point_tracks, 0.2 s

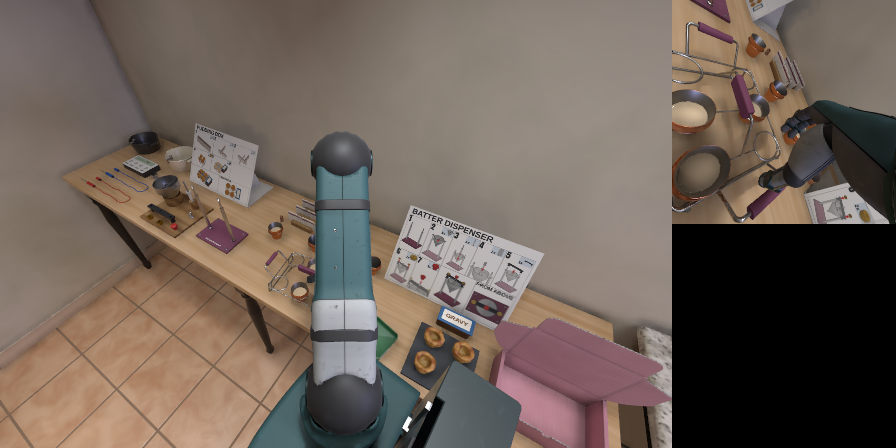R -3 168 983, 9 69 72, -14 -70 70, 72, tips 15 4 124, 21 90 125, 4 90 125. Base. Head -52 45. Camera 935, 0 -71 -71
0: (330.4, 250.3, 0.897)
1: (335.9, 283.5, 0.951)
2: (332.3, 261.4, 1.015)
3: (0.015, 0.004, 0.124)
4: (0.021, 0.090, 0.125)
5: (0.004, 0.090, 0.125)
base: (0.000, 0.000, 0.000)
head: (-0.907, 0.787)

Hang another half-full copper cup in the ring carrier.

0: (339.2, 237.4, 0.930)
1: (341.7, 270.7, 0.983)
2: (340.2, 249.8, 1.048)
5: (0.005, 0.090, 0.125)
head: (-0.906, 0.787)
